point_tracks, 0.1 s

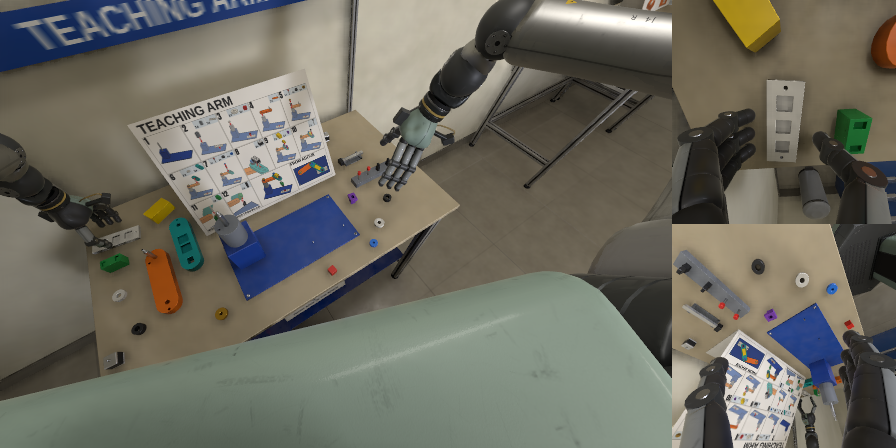R 133 -162 603, -41 46 79, 1 86 -51, 126, tips 0 -75 145, 23 74 147, 0 74 147, -23 74 147. L -679 24 700, -1 51 86, 40 79 -46, 66, tips 0 42 145, 23 -41 147, 0 -41 147, -23 -41 147. Base. Camera 1487, 0 -50 -86
0: (419.3, 122.1, 0.509)
1: (383.9, 140.2, 0.640)
2: (390.6, 181.8, 0.566)
3: (0.000, -0.075, 0.145)
4: (0.023, 0.074, 0.147)
5: (0.000, 0.074, 0.147)
6: (-0.023, 0.074, 0.147)
10: (66.8, 208.5, 0.596)
11: (105.4, 243.2, 0.680)
12: (106.9, 219.7, 0.720)
13: (0.000, 0.042, 0.145)
14: (0.023, -0.041, 0.147)
15: (0.000, -0.041, 0.147)
16: (-0.023, -0.041, 0.147)
base: (0.000, 0.000, 0.000)

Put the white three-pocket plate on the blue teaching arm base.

0: (419.3, 122.1, 0.509)
1: (383.8, 140.2, 0.641)
2: (390.5, 181.7, 0.566)
10: (72.1, 212.9, 0.611)
11: (109.8, 246.1, 0.695)
12: (110.4, 223.0, 0.734)
